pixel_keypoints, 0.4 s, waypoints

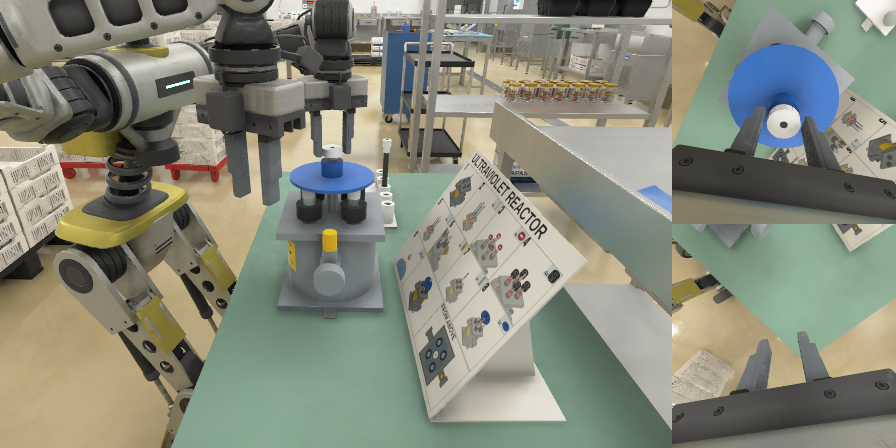R -91 -40 498, -1 89 45, 85 24 -46, 32. L -6 -136 783, -1 89 46, 93 -16 33, 45. Base. Camera 523, 1 -89 -45

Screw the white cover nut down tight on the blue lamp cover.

R411284500 L496282500500378521491393477
